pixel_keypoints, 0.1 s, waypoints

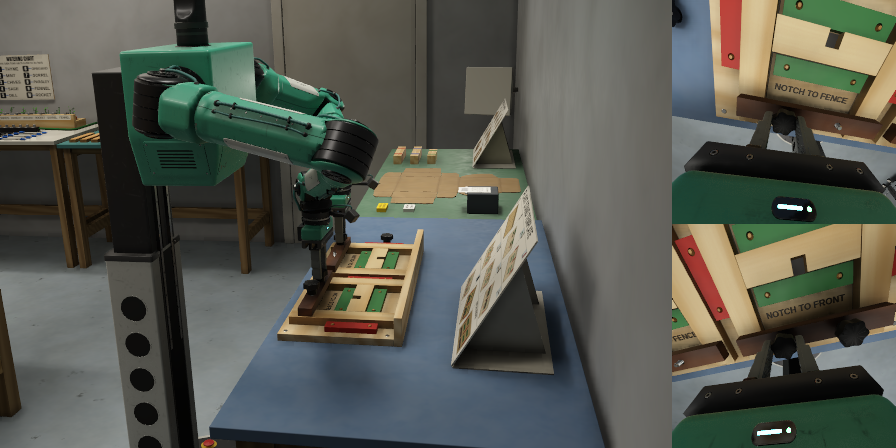R -39 111 1735, 4 96 28, -25 28 -93, 34. L 13 32 1995, 3 96 28, -16 29 -95, 34. Base. Camera 681, -3 -96 -29

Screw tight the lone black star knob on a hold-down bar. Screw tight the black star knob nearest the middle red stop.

R480496499490566492475571509 L502452501497518507510513493 B499499500
